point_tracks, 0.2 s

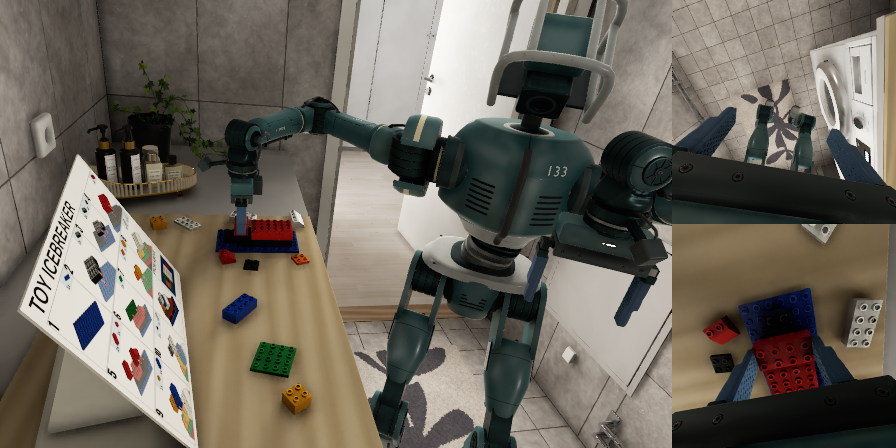R -221 -5 1044, -11 88 46, -16 -47 87, 62. L 333 110 620, -12 88 45, -94 -24 23, 110. Base. Camera 562, 12 -88 -45
0: (241.4, 173.2, 0.989)
1: (240.2, 229.4, 1.008)
2: (240.9, 212.9, 1.079)
10: (608.2, 226.4, 0.566)
11: (525.7, 289.4, 0.635)
12: (625.1, 315.7, 0.605)
base: (0.000, 0.000, 0.000)

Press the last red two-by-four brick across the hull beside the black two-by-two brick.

0: (243.6, 173.9, 0.990)
1: (242.6, 229.0, 1.014)
2: (242.8, 214.5, 1.076)
